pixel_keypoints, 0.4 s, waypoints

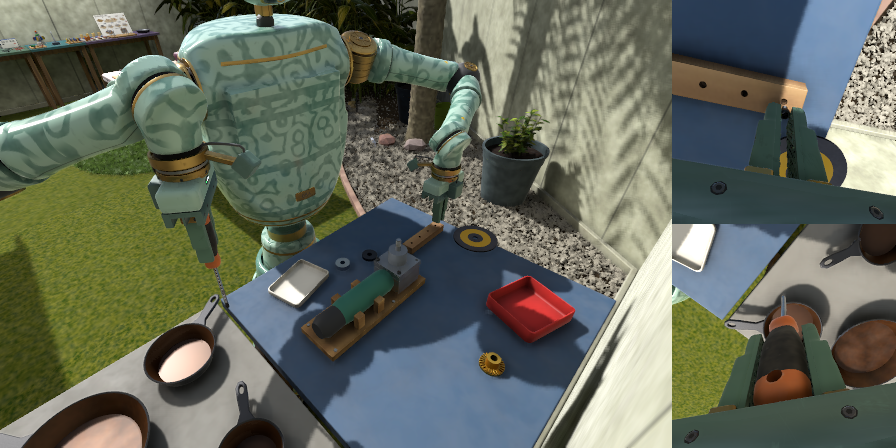R -189 32 510, 3 82 58, 13 57 -81, 30. L 271 -20 921, 5 81 58, 74 -42 53, 7. Base. Camera 585, -5 -81 -58

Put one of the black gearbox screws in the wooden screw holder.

R349421500372525476371537524 L606433508603490505598495509 B500500500
